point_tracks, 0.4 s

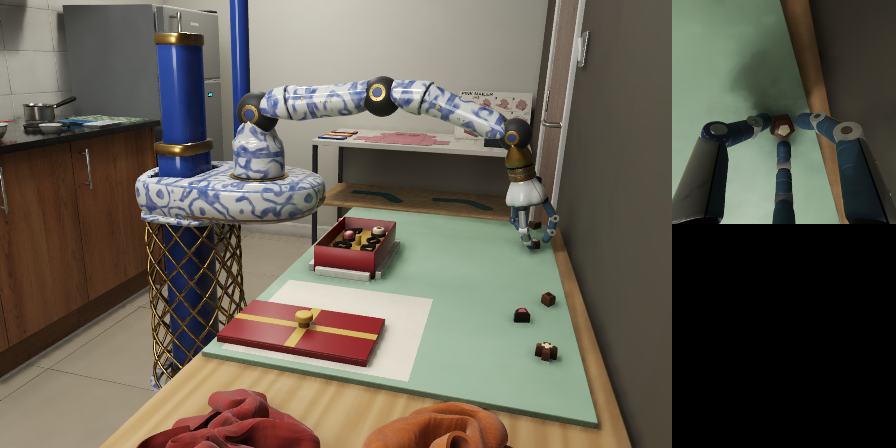R 465 36 1279, 26 94 23, 40 12 -91, 34, tips 0 -25 147, 22 12 146, -22 12 147. Base. Camera 424, 2 -96 -29
0: (524.2, 189.6, 1.251)
1: (524.9, 236.7, 1.303)
2: (541.7, 240.0, 1.254)
3: (0.000, -0.025, 0.147)
4: (0.022, 0.012, 0.146)
5: (-0.022, 0.012, 0.147)
base: (0.000, 0.000, 0.000)

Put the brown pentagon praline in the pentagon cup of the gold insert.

0: (524.1, 190.0, 1.251)
1: (526.0, 237.3, 1.300)
2: (540.5, 240.1, 1.258)
3: (0.000, -0.020, 0.147)
4: (0.018, 0.010, 0.146)
5: (-0.018, 0.010, 0.147)
